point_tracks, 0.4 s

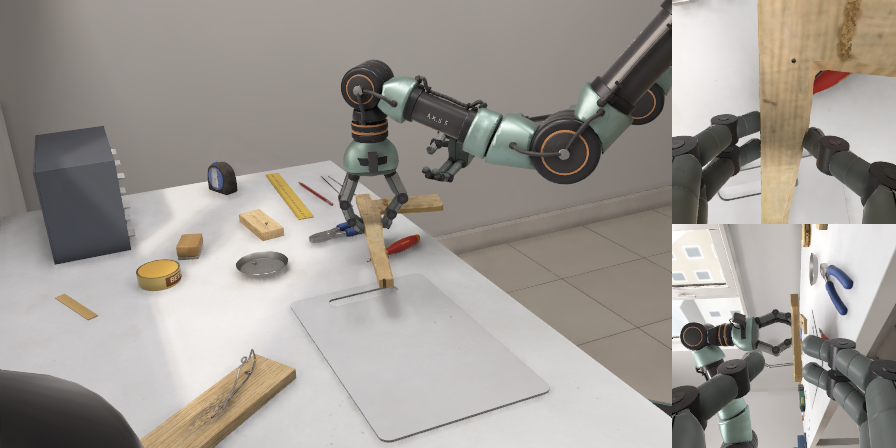R 199 -131 1431, -66 32 -68, 5 92 39, 27, tips 0 -23 146, 12 21 146, -12 21 146. L 64 -5 1192, 6 92 39, 100 -7 3, 27, tips 0 22 145, 12 -22 146, -12 -22 146. Camera 1302, -6 -92 -39
0: (463.2, 145.0, 1.512)
1: (431.8, 148.2, 1.422)
2: (431.6, 170.2, 1.440)
3: (0.000, -0.023, 0.146)
4: (0.012, 0.021, 0.146)
5: (-0.012, 0.021, 0.146)
10: (369.7, 153.0, 1.146)
11: (385.7, 219.1, 1.193)
12: (358.6, 221.1, 1.192)
13: (0.000, 0.022, 0.145)
14: (0.012, -0.022, 0.146)
15: (-0.012, -0.022, 0.146)

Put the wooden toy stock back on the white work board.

0: (463.4, 145.0, 1.512)
1: (432.0, 148.2, 1.422)
2: (431.8, 170.2, 1.440)
5: (-0.012, 0.021, 0.147)
10: (384.1, 175.8, 1.057)
11: (397.0, 246.3, 1.105)
12: (377.6, 249.5, 1.098)
13: (0.000, -0.002, 0.133)
14: (0.012, -0.003, 0.139)
15: (-0.012, -0.002, 0.139)
